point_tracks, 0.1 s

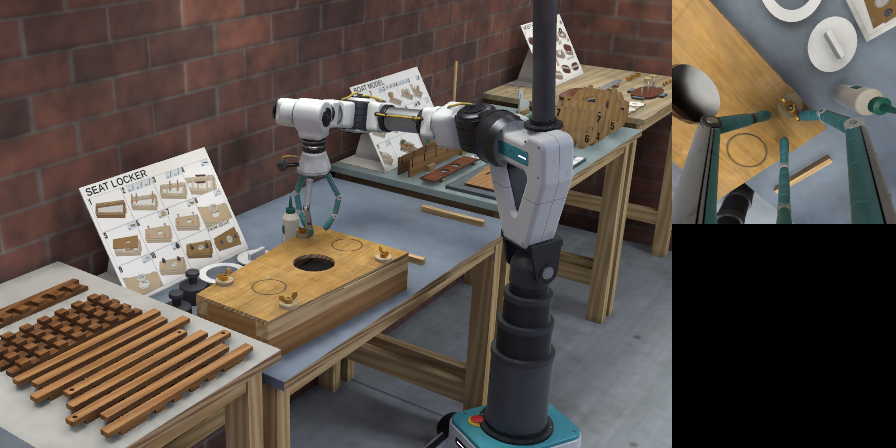R -55 7 2237, 0 93 37, 25 -36 90, 47, tips 0 -29 199, 26 17 199, -25 15 199. Base. Camera 971, 1 -93 -37
0: (313.1, 181.2, 2.192)
1: (309.6, 230.7, 2.207)
2: (316.9, 221.2, 2.267)
3: (0.000, -0.029, 0.199)
4: (0.026, 0.017, 0.199)
5: (-0.025, 0.015, 0.199)
base: (0.000, 0.000, 0.000)

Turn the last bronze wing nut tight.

0: (313.2, 181.3, 2.189)
1: (309.3, 230.5, 2.206)
2: (317.7, 221.6, 2.262)
4: (0.021, 0.015, 0.198)
